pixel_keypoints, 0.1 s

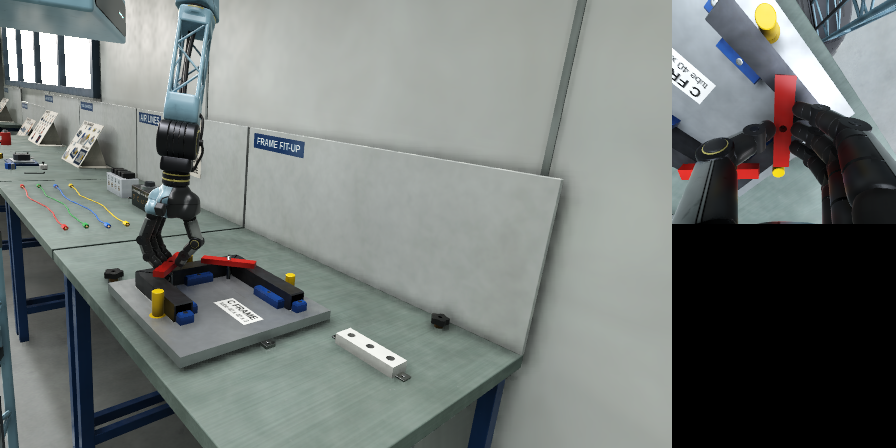R -392 79 1043, -15 96 24, -99 -16 -1, 19, tips 0 -23 175, 30 19 178, 0 19 178, -30 19 178. Camera 481, 10 -97 -24

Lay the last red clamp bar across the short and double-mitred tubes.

R338478501340552501330549501t500525489i500487495m500485495r500486495
